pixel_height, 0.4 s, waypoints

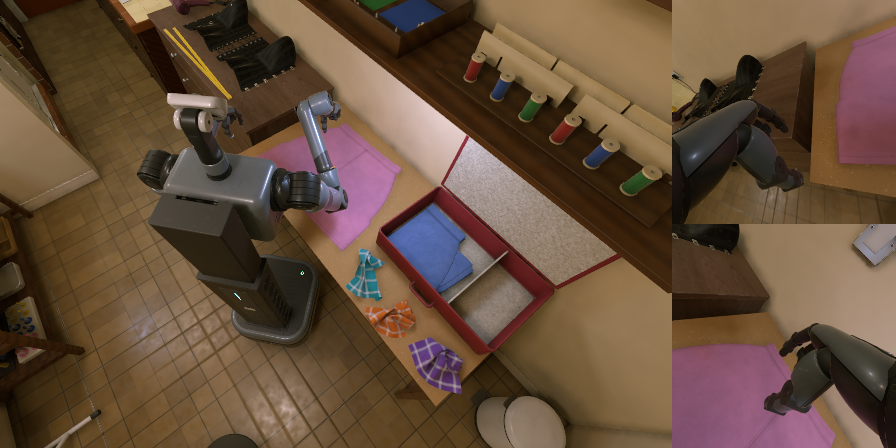R -27 1016 1029, -1 100 0, 37 0 93, 44, tips 17 5 124, 27 86 125, 6 44 75, -13 40 67. L -436 1045 1026, 6 100 -5, -35 -3 -94, 43, tips 17 -5 123, 27 -85 125, 6 -44 75, -13 -40 67. Base. Camera 1218, 0 88 47, 100 0 0

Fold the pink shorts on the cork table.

R333120152501521500483t500510500i500491500m500500499r500500500 L243135130496519492496t500496500i499505499m500499500r500500500
